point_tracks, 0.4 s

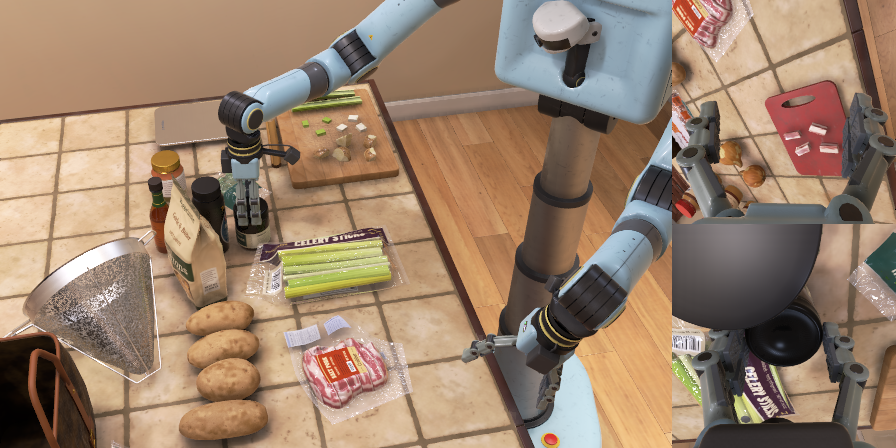R -174 -31 1660, 1 76 65, -5 -65 76, 68. L 247 228 1209, -35 59 73, 88 46 5, 104. Camera 2062, -1 -76 -66
0: (244.9, 159.7, 1.582)
1: (248.8, 221.5, 1.626)
2: (250.1, 194.2, 1.693)
10: (545.4, 337.4, 1.122)
11: (538.0, 395.4, 1.213)
12: (465.1, 357.5, 1.206)

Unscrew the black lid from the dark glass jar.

0: (244.7, 149.5, 1.570)
1: (248.7, 210.4, 1.618)
2: (249.9, 186.3, 1.678)
10: (541.3, 337.8, 1.129)
11: (530.9, 393.2, 1.223)
12: (459.6, 356.2, 1.210)
